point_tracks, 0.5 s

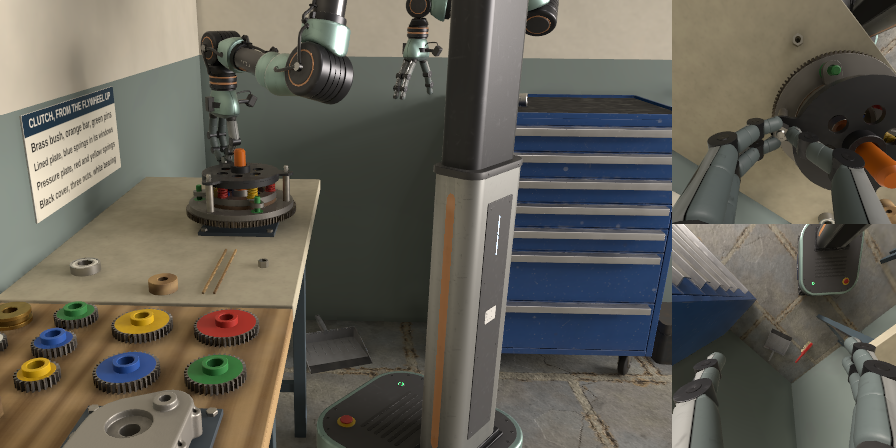R 226 -379 1813, -1 95 33, -67 24 -70, 126, tips 0 -75 146, 12 74 147, -12 74 147. L -249 -156 1430, -3 94 34, 61 28 -74, 4, tips 0 11 144, 12 -10 145, -12 -10 145. Base. Camera 455, 1 -95 -32
0: (416.0, 47.2, 1.774)
1: (428.5, 88.3, 1.865)
2: (398.6, 92.9, 1.762)
3: (0.000, -0.075, 0.146)
4: (0.012, 0.074, 0.147)
5: (-0.012, 0.074, 0.147)
10: (222.9, 100.4, 1.389)
11: (227.3, 154.9, 1.422)
12: (222.2, 152.7, 1.439)
13: (0.000, 0.011, 0.144)
14: (0.012, -0.010, 0.145)
15: (-0.012, -0.010, 0.145)
base: (0.000, 0.000, 0.000)

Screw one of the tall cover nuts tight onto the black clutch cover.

0: (416.0, 47.1, 1.774)
1: (428.5, 88.3, 1.864)
2: (398.6, 92.9, 1.762)
10: (219.1, 99.9, 1.388)
11: (220.1, 154.3, 1.422)
12: (225.4, 152.4, 1.438)
13: (0.000, -0.026, 0.116)
14: (0.012, 0.021, 0.126)
15: (-0.012, 0.019, 0.127)
